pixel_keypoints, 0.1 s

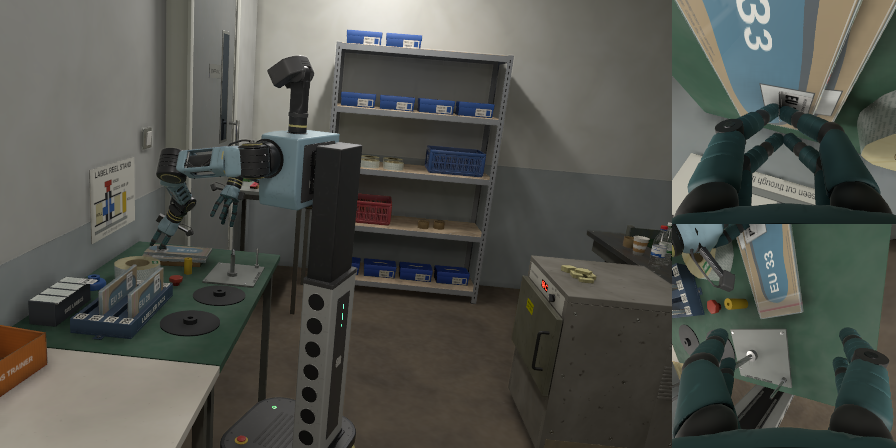R -442 -20 2169, -29 94 -18, 11 22 97, 112, tips 19 -66 131, 19 66 131, -19 66 131, -19 -66 131. L -674 77 2100, -56 73 38, 0 47 -88, 0, tips 17 2 129, 19 -11 133, -19 -7 131, -19 7 131. Base. Camera 1533, 8 -97 -25

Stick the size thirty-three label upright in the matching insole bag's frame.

R396448500381485500392497500i500500500m500500500r500500500 L335497497321534499323527503t500507501i500495500m500495500r500505500 B500500500
